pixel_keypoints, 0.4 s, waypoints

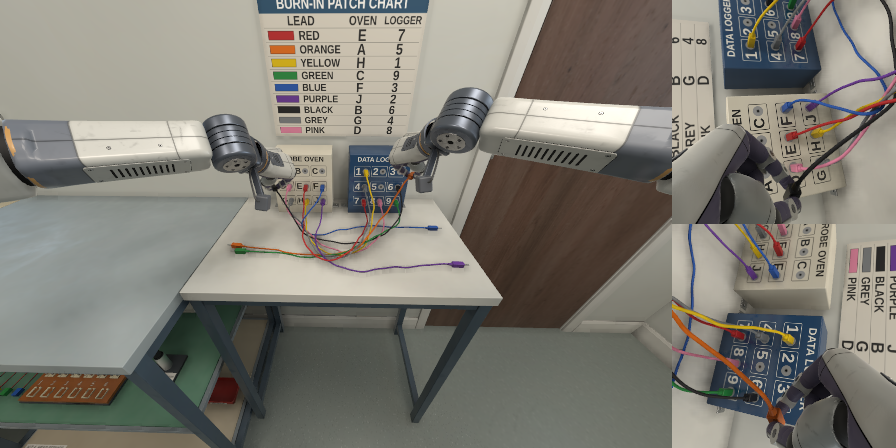R 190 -126 565, 44 27 85, -78 -34 52, 0, tips 15 37 124, 16 58 126, 7 45 63, -10 43 56, -22 41 51. L -162 -100 585, -41 26 87, -81 33 -48, 0, tips 15 -37 124, 17 -58 126, 7 -45 63, -10 -43 56, -22 -42 51. Base. Head 0 34. Camera 399, 0 -83 -56

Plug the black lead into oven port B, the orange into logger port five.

R553387568557422580549421570t502517494i503482493m500500500r500499501l500500500 L457396503451430522461428517t502484494i502517493m500500501r500500500l501501501 B500500500 E499500
